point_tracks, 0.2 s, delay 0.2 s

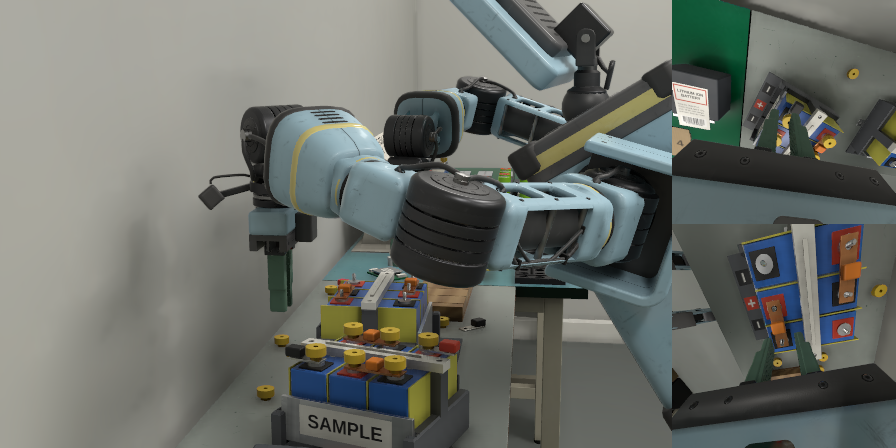R 122 60 1574, 1 98 19, -99 -2 16, 30. L -69 95 1173, 2 98 19, 19 -19 96, 16. Base. Camera 511, -2 -98 -18
0: (407.9, 188.1, 1.552)
1: (422.0, 258.8, 1.570)
2: (392.7, 257.9, 1.579)
10: (277.8, 204.1, 1.151)
11: (283.8, 294.4, 1.191)
12: (276.7, 302.0, 1.156)
base: (0.000, 0.000, 0.000)

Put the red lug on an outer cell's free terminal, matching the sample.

0: (391.9, 175.2, 1.635)
1: (407.2, 241.8, 1.660)
2: (376.1, 242.3, 1.657)
10: (278.0, 204.1, 1.151)
11: (284.1, 294.4, 1.191)
12: (277.0, 302.0, 1.156)
